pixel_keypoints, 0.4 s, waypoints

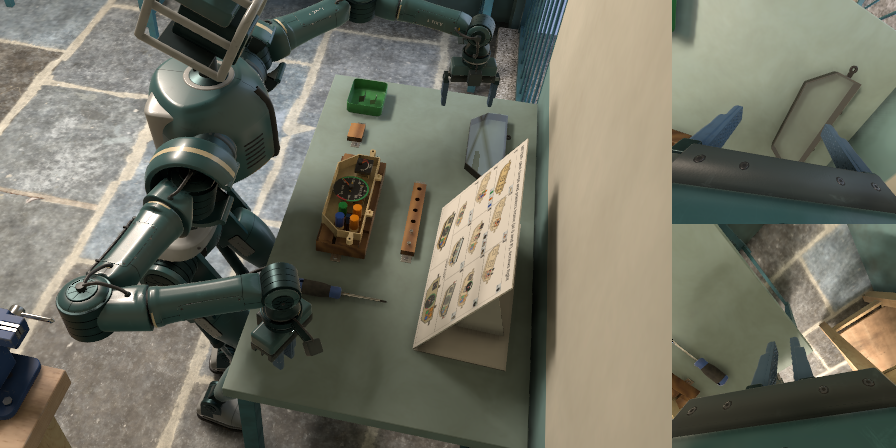R -95 240 1276, -3 68 74, -60 58 -56, 19. L 342 -323 1850, -3 68 73, 100 2 2, 110. Base. Camera 1256, 3 -68 -74

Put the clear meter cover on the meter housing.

R445639500 L636257500 B504558423
